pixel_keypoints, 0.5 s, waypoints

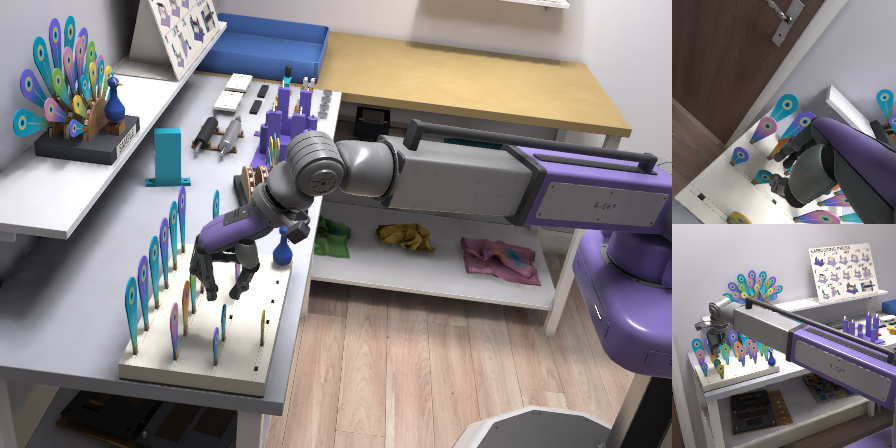R -158 92 1004, -10 85 52, -99 -8 -7, 15, tips 15 32 122, 24 63 123, 6 63 123, -9 31 78, -19 32 70. Base. Camera 698, 11 -85 -51

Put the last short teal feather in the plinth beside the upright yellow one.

R389507512401616511373612511t500501500i500498500m500500500r500500499l501500500 B500500500
